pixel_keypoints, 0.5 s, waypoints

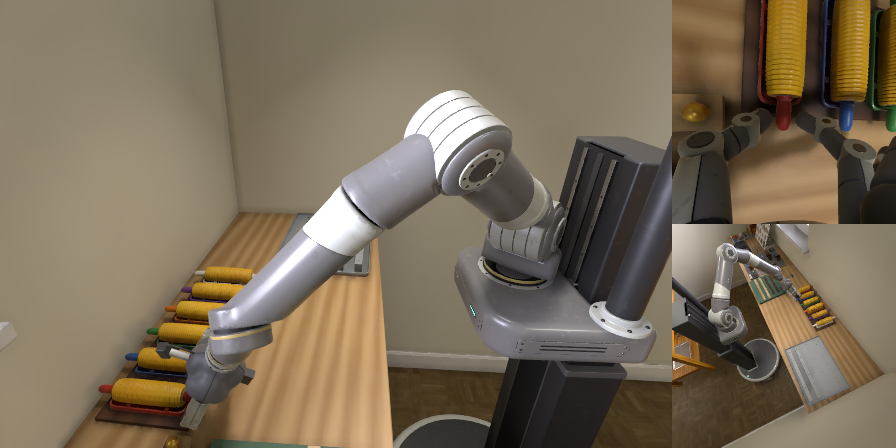R -267 334 726, -45 65 61, 11 -63 77, 27, tips 0 -26 176, 30 124 158, 0 24 178, -30 123 159. Base. Camera 660, 1 -90 -43

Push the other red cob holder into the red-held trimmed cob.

R380702480358764478369724485t500500500i500501499m500501500r500501499 B500500500
